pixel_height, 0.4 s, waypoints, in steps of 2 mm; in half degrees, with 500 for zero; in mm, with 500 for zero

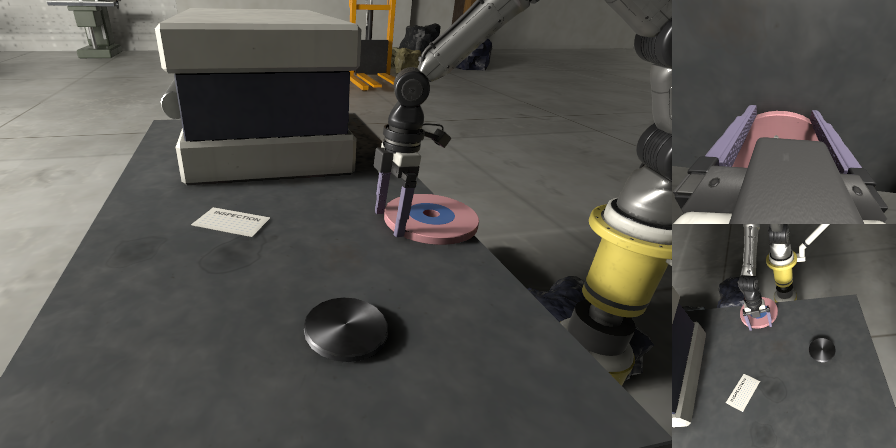R 109 371 686, -6 100 -2, -30 0 96, 80. Camera 1239, 1 49 87, 100 -2 0

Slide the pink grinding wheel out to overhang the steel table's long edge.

R387212440500500499500
